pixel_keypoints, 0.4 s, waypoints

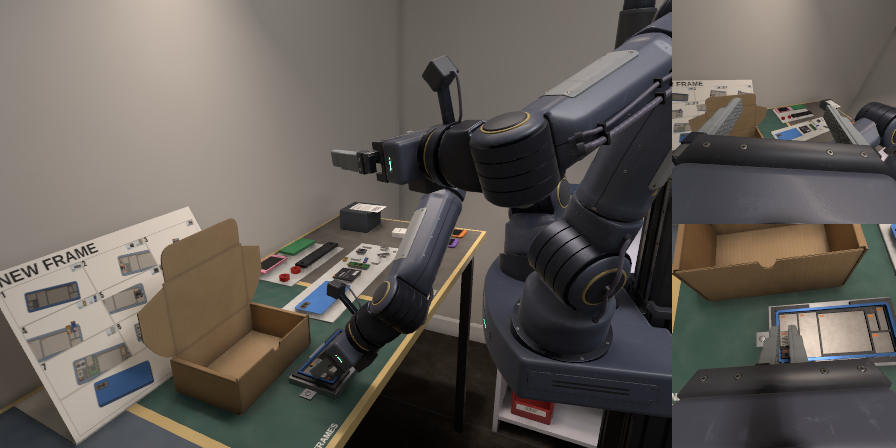R -28 261 827, -57 60 56, 48 -30 82, 11. L 56 -101 609, -48 -19 86, 86 -29 42, 110. Camera 549, -4 -95 -32

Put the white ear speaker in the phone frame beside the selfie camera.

R523666500478720497489704503 L601394500579371500499402500
